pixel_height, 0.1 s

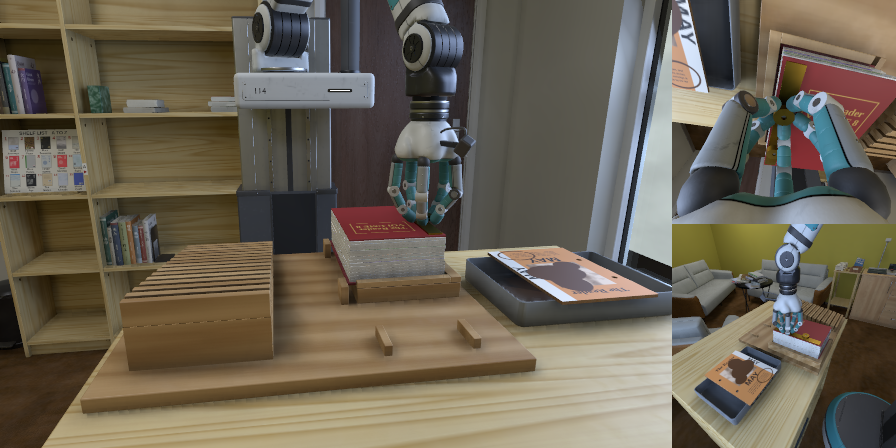R 142 172 692, 0 100 0, -82 -1 57, 22, tips 0 -19 147, 18 -6 147, 11 16 146, -11 15 147, -17 -6 147. Base. Camera 303, 0 26 96, 100 1 0

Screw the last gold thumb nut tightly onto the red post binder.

R423213132500495500501t500500499i501500500m500501500r500500499l500500500 B500500500
